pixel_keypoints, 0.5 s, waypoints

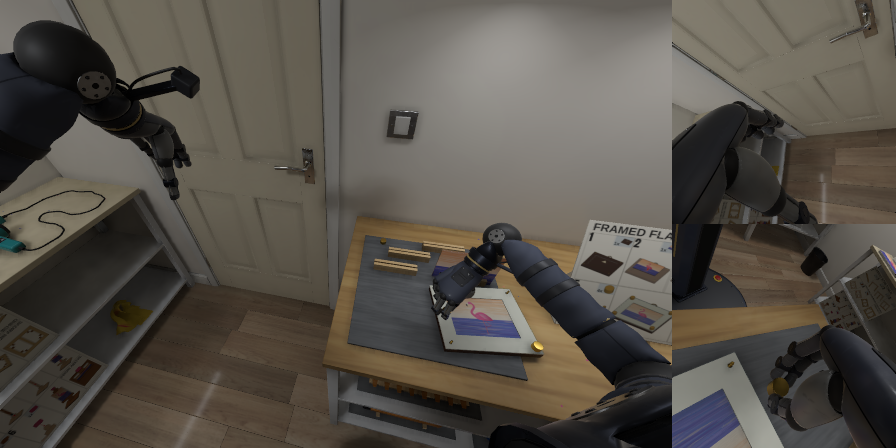R 285 221 644, 0 74 68, -87 33 -36, 13, tips 15 32 124, 24 60 125, 6 60 125, -10 43 56, -22 42 51. L -295 -91 471, 0 75 66, 29 64 -72, 96, tips 15 12 123, 21 -106 124, 4 -106 125, -13 -107 122, -28 -104 102. Base. Camera 686, 0 -75 -66

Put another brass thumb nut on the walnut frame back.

R638623440621657446618666446t502515495i498491497m500492497r500499500l501499501 L311326500 B500500500
